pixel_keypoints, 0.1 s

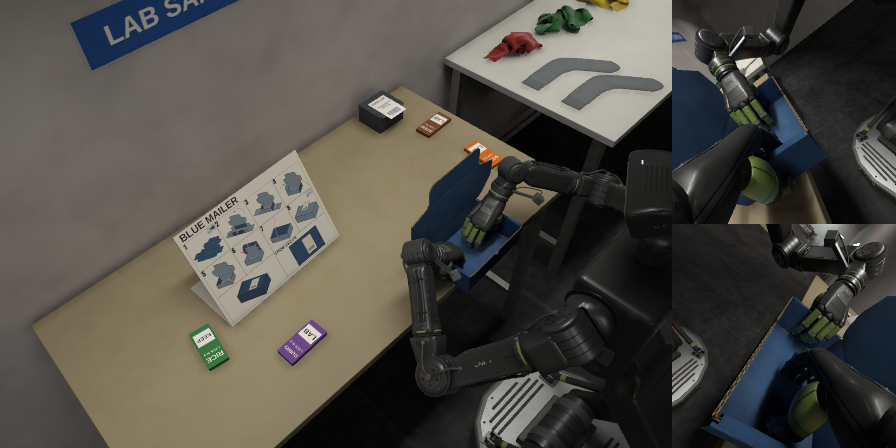R 430 45 1669, 6 65 76, -73 55 -42, 58, tips 15 11 124, 22 84 125, 4 84 125, -13 86 122, -28 88 109. L 319 139 1587, 17 64 75, -71 61 -36, 21, tips 15 -34 123, 21 -69 126, 3 -70 125, -13 -70 121, -28 -66 109. Base. Camera 2186, -7 -65 -76

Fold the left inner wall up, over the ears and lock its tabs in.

R651486507655512507636538506t501498500i499501500m500501501r500500500l500499500 L613533497612576499617568494t502480492i499518495m501509497r500502500l501503499 B500500500
